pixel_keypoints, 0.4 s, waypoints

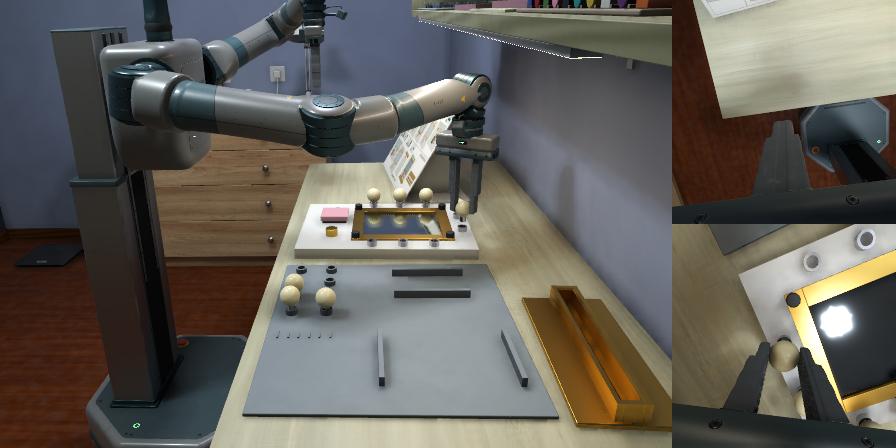R 290 -40 1275, 3 93 36, -82 -18 54, 34. L -58 -429 1711, 3 93 35, -5 36 -93, 0. Base. Camera 512, -3 -93 -36

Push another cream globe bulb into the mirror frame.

R629401503635480504616475501 L478227500480289497480288502 B500500500
